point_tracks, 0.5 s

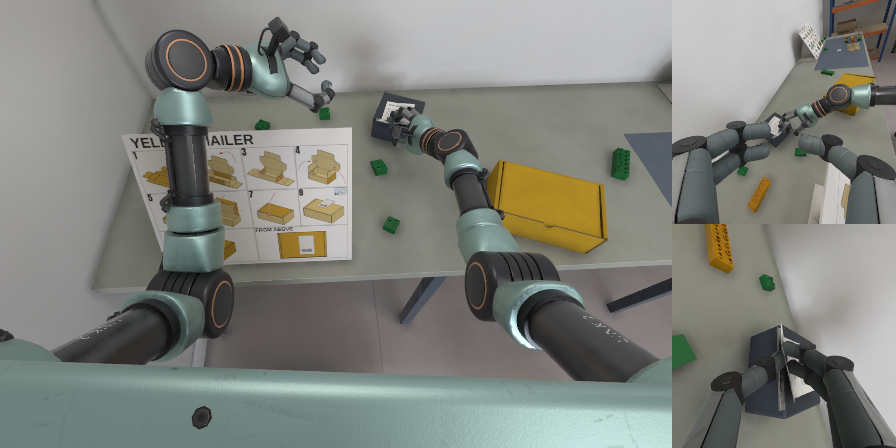R 150 -260 856, -40 -49 77, 20 -87 -44, 0, tips 0 -5 143, 12 5 146, -12 10 145. L -18 -252 561, 78 -21 59, 38 91 -18, 27, tips 0 23 130, 12 -21 131, -12 -21 131. Base. Head 2 60. Camera 706, 0 -50 -87
0: (421.3, 135.5, 0.763)
1: (392.1, 126.2, 0.860)
2: (394.2, 118.4, 0.851)
3: (0.000, -0.005, 0.143)
4: (0.012, 0.005, 0.146)
5: (-0.012, 0.010, 0.145)
10: (259.8, 69.9, 0.491)
11: (329.7, 85.5, 0.557)
12: (319.3, 62.8, 0.566)
13: (0.000, 0.023, 0.130)
14: (0.012, -0.021, 0.131)
15: (-0.012, -0.021, 0.131)
base: (0.000, 0.000, 0.000)
head: (0.034, 1.047)

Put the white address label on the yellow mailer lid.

0: (427.7, 114.8, 0.685)
1: (394.8, 107.2, 0.782)
2: (397.3, 98.1, 0.773)
3: (0.000, 0.002, 0.141)
4: (0.012, -0.004, 0.142)
5: (-0.012, 0.005, 0.144)
10: (259.6, 70.0, 0.490)
11: (329.5, 85.5, 0.556)
12: (319.3, 62.9, 0.564)
14: (0.012, -0.022, 0.131)
15: (-0.012, -0.021, 0.130)
